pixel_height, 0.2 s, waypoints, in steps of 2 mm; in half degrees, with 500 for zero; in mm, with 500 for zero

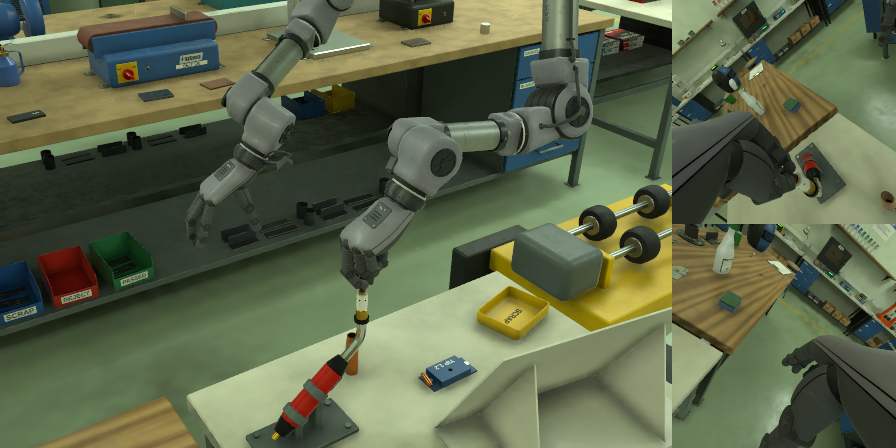R -201 702 1212, 0 100 0, -88 0 -47, 96, tips 15 -12 123, 26 105 124, 5 106 125, -16 106 122, -40 102 103. L 45 651 986, 0 100 1, 87 -1 49, 0, tips 13 -38 124, 21 -55 126, 5 -51 124, -12 -41 57, -27 -38 53. Camera 1685, 0 49 87, 100 0 0

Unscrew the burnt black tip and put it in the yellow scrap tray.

R226233492500500500500 L362277517499445500500t503483494i499513495m500503499r500499499l500500500
